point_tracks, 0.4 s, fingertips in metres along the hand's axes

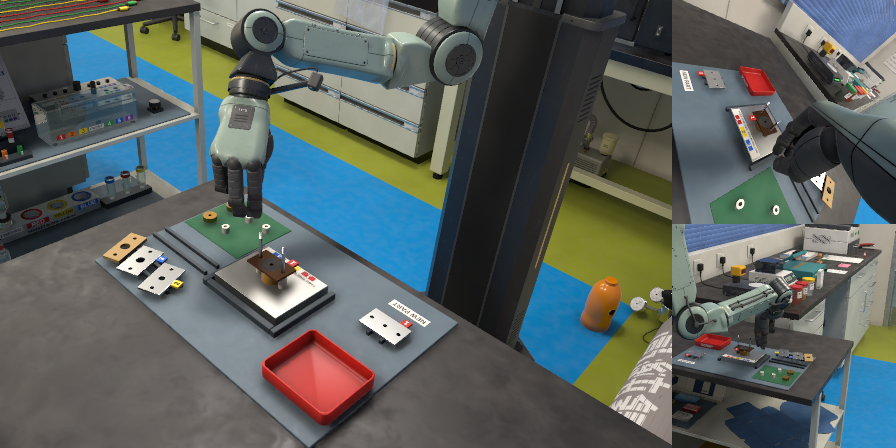R -135 -31 991, -7 83 55, -14 54 -83, 2, tips 20 45 149, 31 65 150, 8 67 150, -13 52 68. Base. Camera 641, 8 -83 -56
0: (249.3, 134.7, 0.925)
1: (251.6, 200.0, 1.001)
2: (248.1, 207.1, 0.982)
3 thumb: (0.020, 0.045, 0.149)
4 index: (0.031, 0.065, 0.150)
5 middle: (0.008, 0.067, 0.150)
6 ring: (-0.013, 0.052, 0.068)
base: (0.000, 0.000, 0.000)

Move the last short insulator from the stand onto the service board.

0: (241.2, 164.0, 0.984)
1: (243.5, 223.6, 1.059)
2: (240.4, 230.1, 1.043)
3 thumb: (0.020, 0.052, 0.146)
4 index: (0.030, 0.061, 0.148)
5 middle: (0.008, 0.063, 0.149)
